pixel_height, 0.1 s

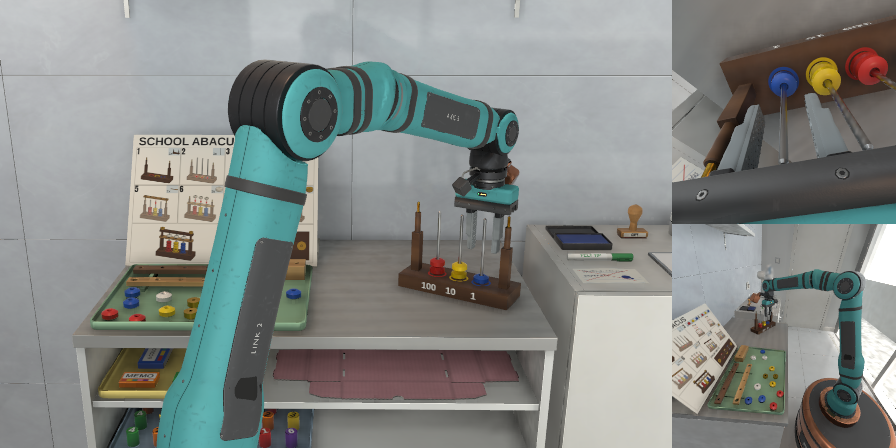R 286 488 1364, 0 100 0, -85 0 52, 38. Camera 599, 0 31 95, 100 0 0

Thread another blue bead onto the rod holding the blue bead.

R483227145
